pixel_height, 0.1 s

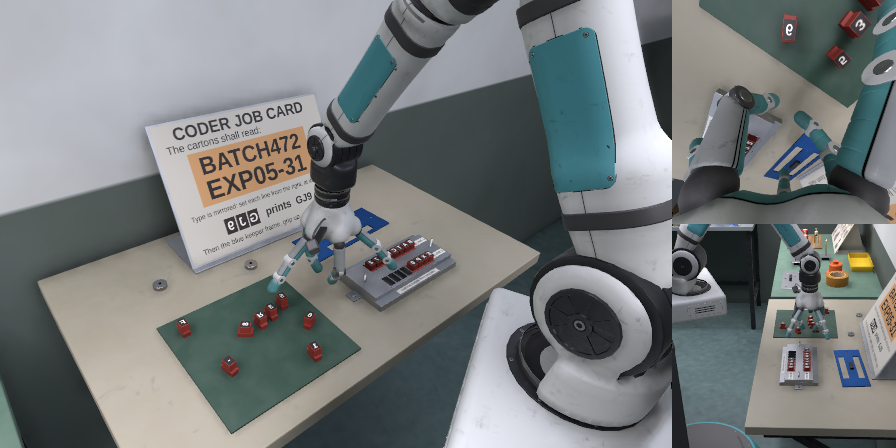R 18 542 673, 1 100 0, -34 1 94, 92, tips 0 -23 146, 112 -36 129, 13 18 148, -69 95 129, -112 -36 129. Camera 604, 3 55 84, 100 -6 0

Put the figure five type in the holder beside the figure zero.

R298276058500503501501t500500500i500500500m500500500r500500500l500500500
